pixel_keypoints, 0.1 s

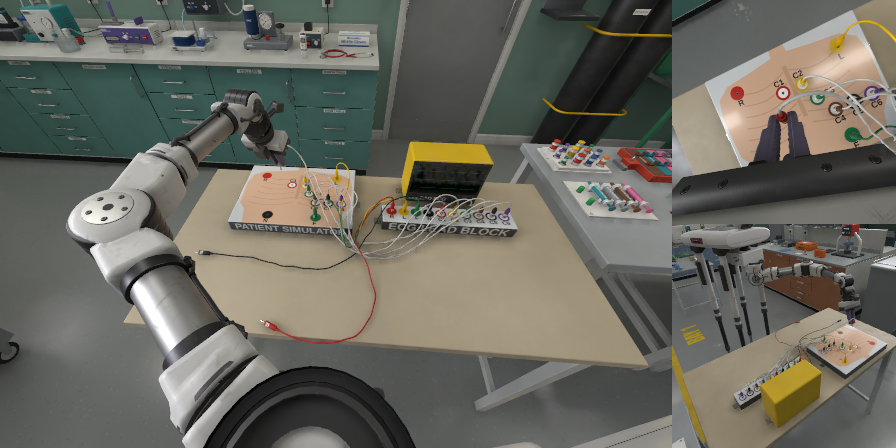R -168 -187 803, 15 31 94, 96 20 -21, 11. Base. Camera 1464, 0 -68 -74

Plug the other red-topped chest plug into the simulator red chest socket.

R438388575447412568453412573 B500500500
